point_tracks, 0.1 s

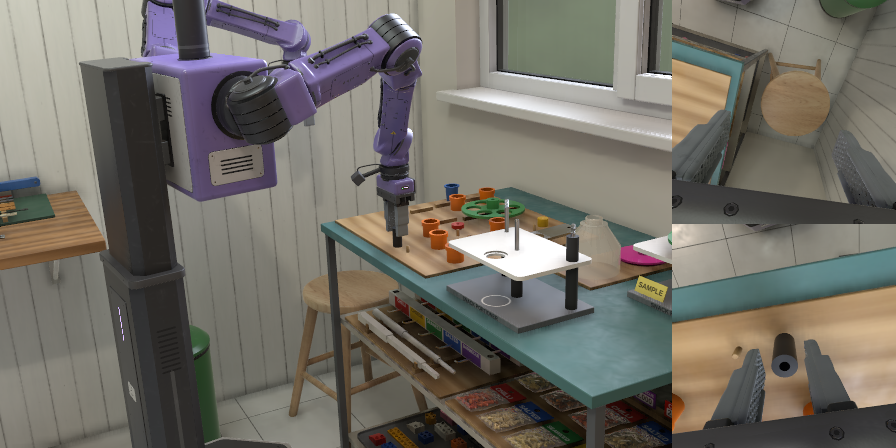R 142 10 1890, 7 95 30, -42 -24 88, 38. L -96 -278 2147, 6 95 30, -51 -23 83, 94. Base. Camera 634, -7 -95 -30
0: (393.6, 177.2, 1.855)
1: (402.0, 230.3, 1.865)
2: (390.1, 224.1, 1.916)
10: (295.1, 72.0, 2.111)
11: (288.7, 115.3, 2.194)
12: (309.1, 120.4, 2.099)
base: (0.000, 0.000, 0.000)

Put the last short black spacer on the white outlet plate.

0: (393.6, 177.6, 1.855)
1: (398.1, 228.6, 1.882)
2: (393.9, 226.5, 1.900)
